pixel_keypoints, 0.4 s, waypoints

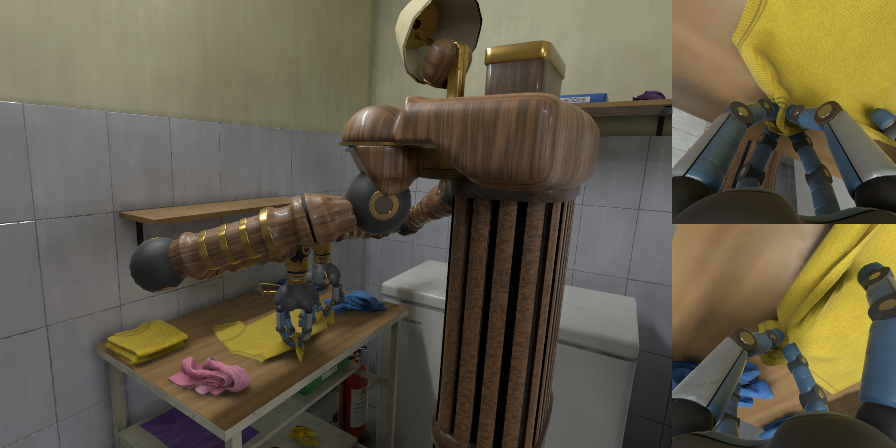R -45 304 1388, 1 97 23, -81 -12 57, 2, tips 0 -13 181, 116 0 177, 0 9 181, -116 0 177. L -118 342 1170, -2 99 17, -66 -14 74, 8, tips 0 14 179, 16 0 180, 0 -13 181, -15 -1 179. Base. Camera 592, 3 -98 -17

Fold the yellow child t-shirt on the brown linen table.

R486568505487617504484616500t500512493i500500500m501485492r500500499 L456600501454655499458658504t500492496i487500493m500515492r511500494 B500500500
